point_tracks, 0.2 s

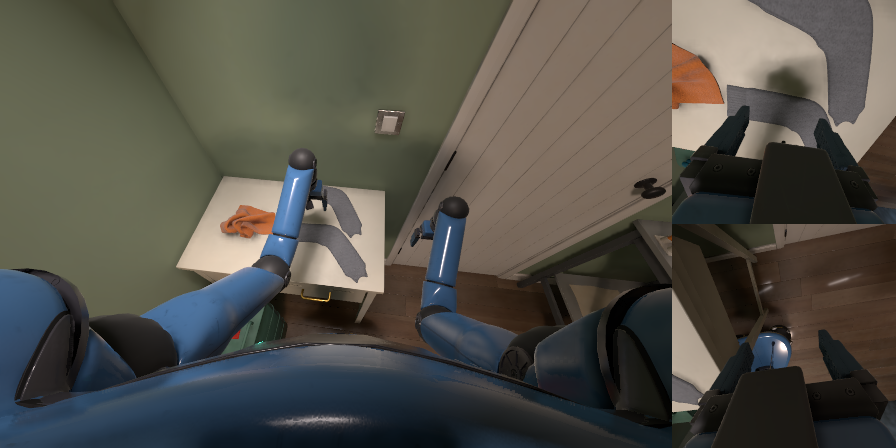R 338 72 834, 1 51 86, 100 8 -6, 94. L -93 -67 827, 0 49 87, 100 3 -2, 94. Base. Head 1 58. Camera 1649, 0 -53 -85
0: (438.4, 226.3, 0.731)
1: (410.4, 241.1, 0.837)
2: (441.6, 243.7, 0.830)
10: (306.1, 184.2, 0.723)
11: (325.2, 205.4, 0.826)
12: (294.5, 204.5, 0.829)
base: (0.000, 0.000, 0.000)
head: (0.024, 1.013)

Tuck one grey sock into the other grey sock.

0: (427.7, 224.4, 0.722)
1: (406.6, 237.9, 0.832)
2: (427.1, 242.0, 0.822)
10: (290.9, 183.3, 0.731)
11: (306.9, 201.9, 0.839)
12: (287.4, 201.0, 0.842)
